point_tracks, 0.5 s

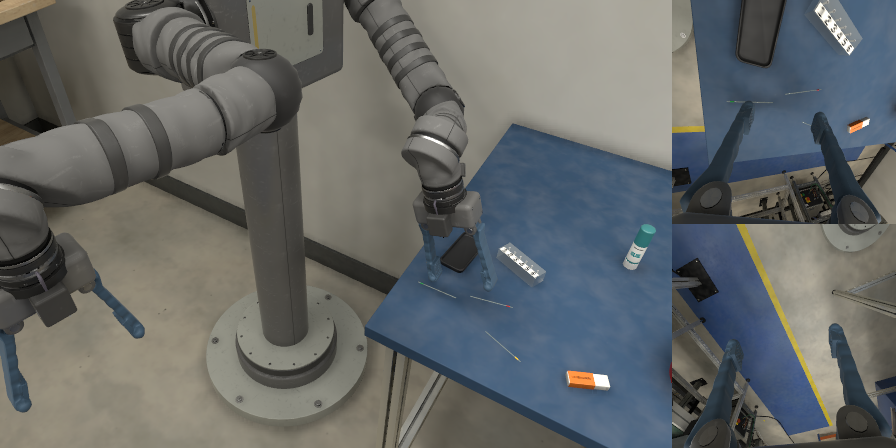R -299 157 657, 0 73 68, 72 -47 51, 124. L 215 88 968, 28 81 52, 81 9 -58, 84. Camera 784, 0 -73 -68
0: (41.8, 291.0, 0.575)
1: (15.7, 397.4, 0.620)
2: (133.9, 323.5, 0.693)
10: (448.4, 217.1, 0.906)
11: (489.9, 278.6, 0.938)
12: (432.8, 269.8, 0.998)

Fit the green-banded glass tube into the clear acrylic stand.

0: (41.8, 291.0, 0.575)
1: (15.7, 397.4, 0.620)
2: (133.9, 323.6, 0.693)
10: (446.6, 227.2, 0.921)
11: (476.9, 285.7, 0.964)
12: (440.7, 279.7, 1.003)
